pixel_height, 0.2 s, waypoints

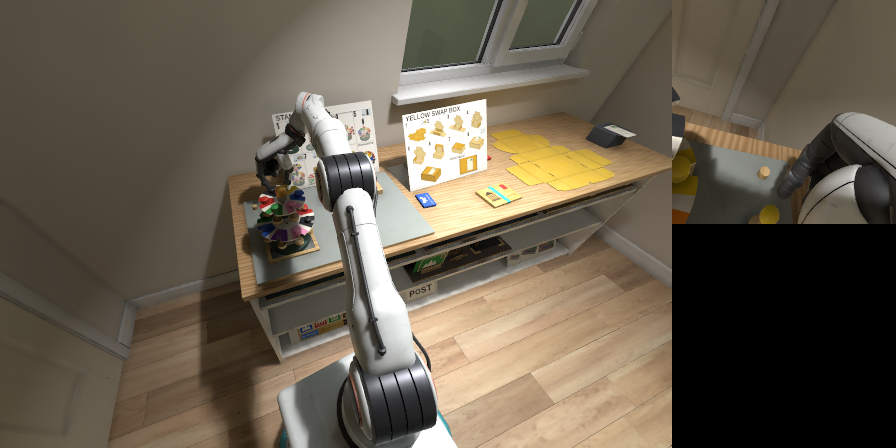R -214 576 746, 0 99 -11, -100 0 5, 21, tips 21 36 176, 22 97 178, 9 61 105, -14 57 94, -30 56 84. Camera 688, 0 72 69, 100 0 0

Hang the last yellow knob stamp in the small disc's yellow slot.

R275186105500500500498t500502500i500497500m500500500r500500500l500500500
